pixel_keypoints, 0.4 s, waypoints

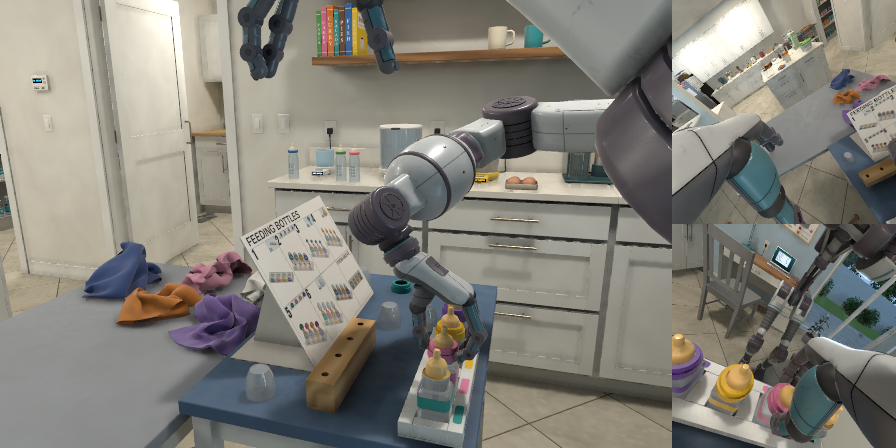R 188 209 900, 2 97 25, 88 11 -47, 47, tips 21 24 153, 30 91 154, 6 92 154. L -14 -182 574, 2 97 25, 96 5 -28, 119, tips 22 14 152, 30 -130 154, 6 -130 154. Base. Camera 535, -2 -97 -25

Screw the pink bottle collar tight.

R611582497601669507614689488t502522496i499485497m500491498 L484109501 B500500500
